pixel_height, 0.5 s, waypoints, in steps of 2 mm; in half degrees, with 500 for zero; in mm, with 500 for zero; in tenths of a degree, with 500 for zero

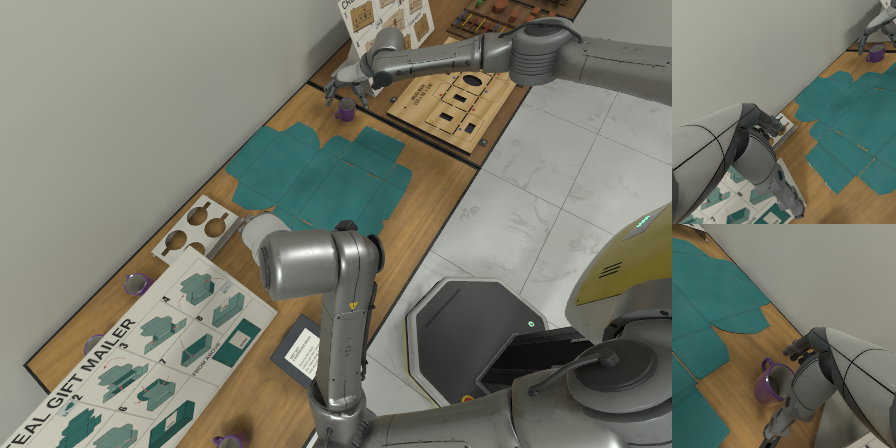R 4 766 763, 0 100 0, -96 0 29, 104, tips 9 -10 133, 25 113 135, 7 112 135, -11 113 132. L -122 550 195, 0 100 0, 68 0 -73, 104, tips 9 10 133, 25 -112 135, 7 -113 135, -11 -113 131. Base. Camera 1548, -4 91 41, 100 4 0

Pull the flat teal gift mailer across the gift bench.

R351095417500512500500t500501500i500500500m500500500r500500500 L282248499
